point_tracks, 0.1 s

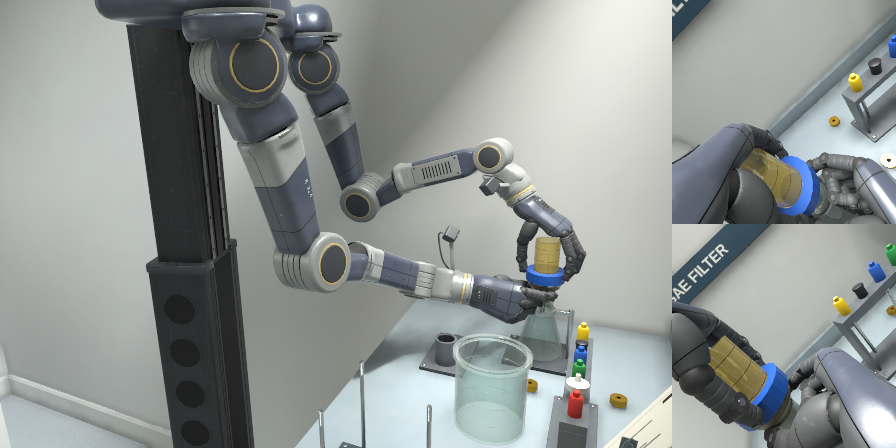R 393 128 1003, 91 3 41, 39 24 -89, 21, tips 15 22 124, 15 71 125, 6 45 63, -10 43 56, -22 41 51. L 395 86 991, 3 96 28, -82 -13 55, 63, tips 16 -9 125, 21 -86 125, 4 -87 125, -12 -81 122, -28 -82 109. Base. Camera 555, -4 -96 -28
0: (491.3, 291.1, 0.953)
1: (533.0, 286.0, 1.021)
2: (548.8, 293.5, 0.985)
3: (0.015, 0.022, 0.124)
4: (0.015, 0.071, 0.125)
5: (0.006, 0.045, 0.063)
6: (-0.010, 0.043, 0.056)
7: (-0.022, 0.041, 0.051)
10: (549.0, 206.8, 0.957)
11: (521.5, 264.5, 1.013)
12: (567.3, 272.3, 0.968)
13: (0.016, -0.009, 0.125)
14: (0.021, -0.086, 0.125)
15: (0.004, -0.087, 0.125)
16: (-0.012, -0.081, 0.122)
17: (-0.028, -0.082, 0.109)
base: (0.000, 0.000, 0.000)

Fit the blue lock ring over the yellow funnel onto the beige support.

0: (492.0, 291.2, 0.953)
1: (536.7, 287.5, 1.013)
2: (546.5, 292.2, 0.991)
3: (0.017, 0.038, 0.121)
4: (0.017, 0.058, 0.122)
7: (-0.022, 0.042, 0.051)
10: (548.9, 207.0, 0.959)
11: (529.6, 263.1, 1.021)
12: (558.8, 274.0, 0.963)
13: (0.015, -0.026, 0.123)
14: (0.021, -0.076, 0.125)
15: (0.004, -0.081, 0.124)
16: (-0.012, -0.080, 0.122)
